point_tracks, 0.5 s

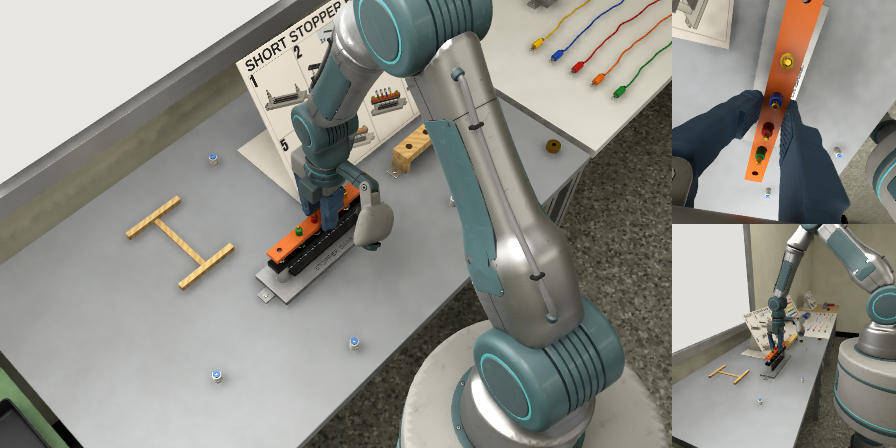R -14 -8 1321, 1 57 82, 72 57 -40, 25. Camera 1187, 0 -57 -82
0: (325.3, 174.5, 1.222)
1: (317.2, 210.8, 1.330)
2: (336.2, 225.8, 1.312)

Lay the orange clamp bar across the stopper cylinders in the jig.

0: (325.0, 178.4, 1.230)
1: (322.1, 218.2, 1.333)
2: (330.6, 225.0, 1.325)
